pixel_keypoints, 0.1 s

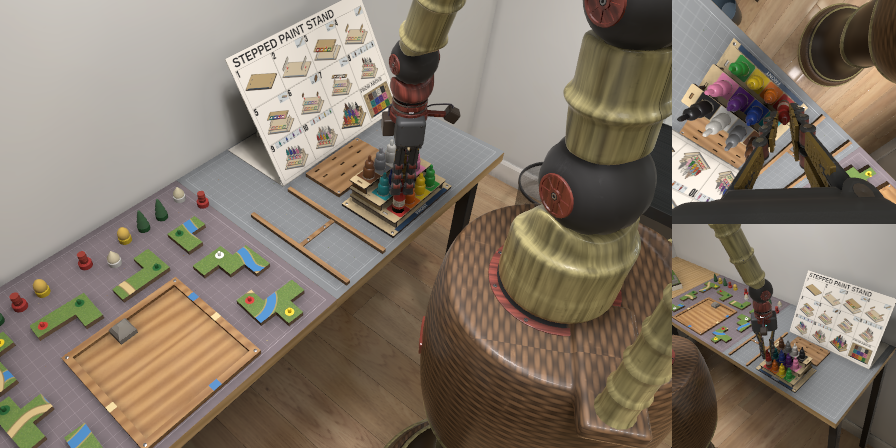R 132 -85 1215, 0 69 72, 5 72 -69, 17. Base. Camera 1722, 0 -69 -72

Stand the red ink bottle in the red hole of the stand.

R569365502563429500565444503 B500500500
